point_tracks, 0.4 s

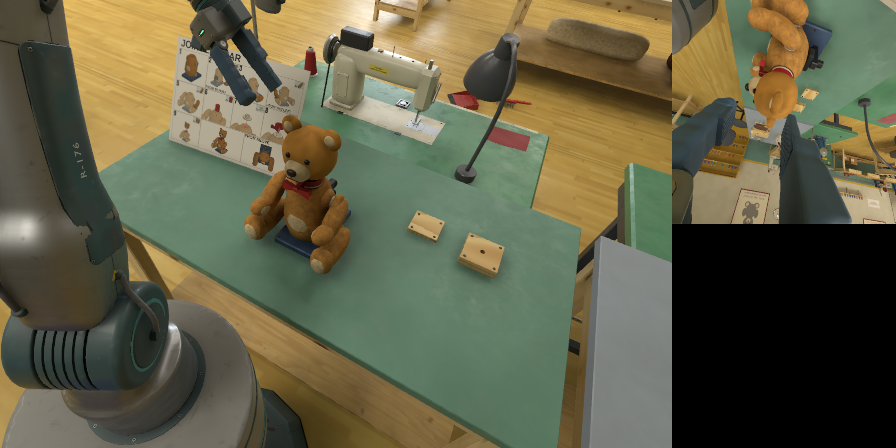R -122 -263 655, 57 73 37, 47 -66 59, 58. Base. Camera 1551, 6 -65 -75
0: (226.2, 22.7, 0.610)
1: (257.6, 92.2, 0.632)
2: (281.6, 74.6, 0.678)
base: (0.000, 0.000, 0.000)

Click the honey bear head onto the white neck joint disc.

0: (218.6, 6.2, 0.595)
1: (250.9, 78.2, 0.615)
2: (276.5, 60.7, 0.663)
